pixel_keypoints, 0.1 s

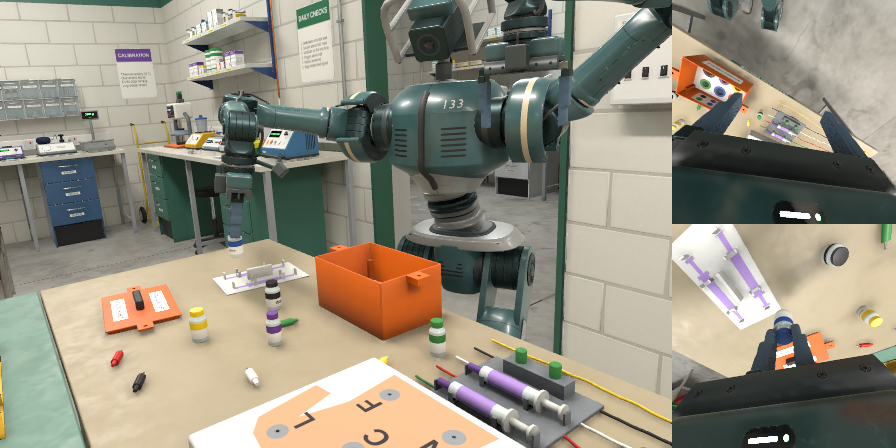R -206 13 1033, -10 98 20, 23 22 -95, 22. L 303 -170 818, 7 97 24, 81 8 -58, 110. Base. Camera 383, -7 -97 -24

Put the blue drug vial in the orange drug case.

R423414471418500468419506475 L686226500 B500500500
